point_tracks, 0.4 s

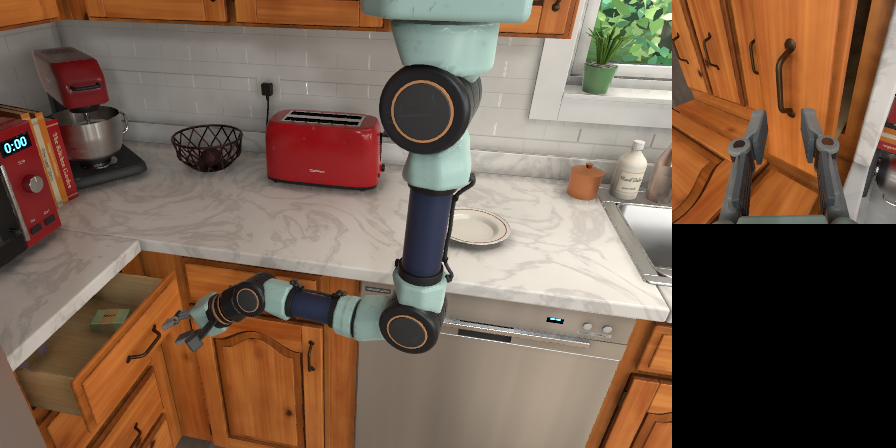R -338 227 1025, -81 40 43, -55 -78 -31, 32. Camera 800, 1 -87 -50
0: (215.3, 311.7, 0.974)
1: (183.4, 338.3, 1.033)
2: (167.6, 321.0, 1.018)

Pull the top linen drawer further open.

0: (215.6, 314.0, 0.977)
1: (183.8, 340.4, 1.036)
2: (168.1, 323.2, 1.021)
